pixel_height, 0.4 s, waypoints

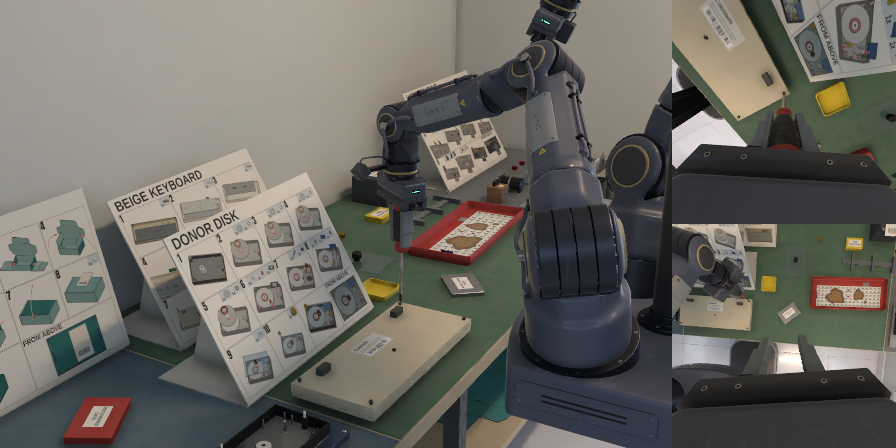R 344 291 1618, -36 92 16, 40 -1 92, 38. L 109 584 1535, 0 100 0, -40 0 91, 29. Base. Camera 754, -1 34 94, 100 2 0

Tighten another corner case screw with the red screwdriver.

R525070463 L400239165500426500471 B500500500
